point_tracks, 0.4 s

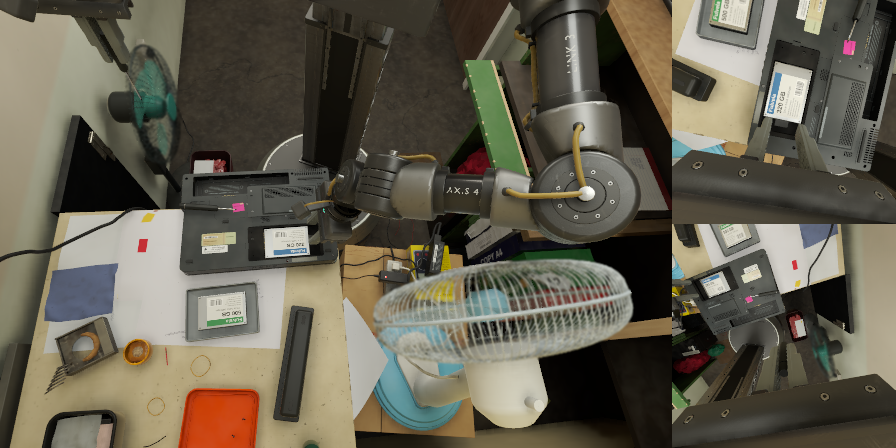R -316 -246 513, -10 37 92, -99 -1 -11, 10. L -47 13 763, -44 37 82, -11 -93 36, 34. Base. Camera 1529, 10 -37 -92
0: (63.6, -36.6, 0.402)
1: (124.5, 51.4, 0.514)
2: (102.1, 50.1, 0.511)
10: (337.9, 206.2, 0.665)
11: (311.8, 217.6, 0.773)
12: (314.0, 241.3, 0.754)
base: (0.000, 0.000, 0.000)

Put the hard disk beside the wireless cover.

0: (63.4, -37.0, 0.402)
1: (120.6, 50.9, 0.514)
2: (105.8, 50.0, 0.511)
10: (336.0, 212.4, 0.690)
11: (311.0, 222.6, 0.798)
12: (313.2, 245.6, 0.779)
